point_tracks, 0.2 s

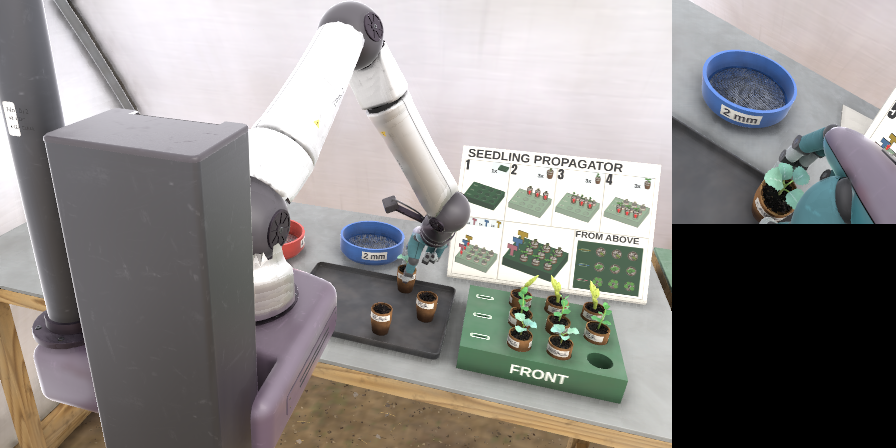R 153 98 1194, -27 84 47, 22 -42 88, 40, tips 15 19 124, 24 74 126, 7 74 125, -10 40 66, -21 39 60. Base. Camera 662, 3 -90 -44
0: (427.0, 221.5, 1.138)
1: (405.7, 276.3, 1.168)
2: (408.7, 262.2, 1.221)
3: (0.015, 0.019, 0.124)
4: (0.024, 0.074, 0.126)
5: (0.007, 0.074, 0.125)
6: (-0.010, 0.040, 0.066)
7: (-0.021, 0.039, 0.060)
base: (0.000, 0.000, 0.000)

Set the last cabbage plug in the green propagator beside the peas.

0: (427.0, 221.9, 1.138)
1: (406.2, 274.3, 1.176)
2: (408.3, 264.6, 1.213)
3: (0.015, 0.023, 0.124)
4: (0.024, 0.068, 0.126)
5: (0.007, 0.069, 0.125)
6: (-0.010, 0.040, 0.065)
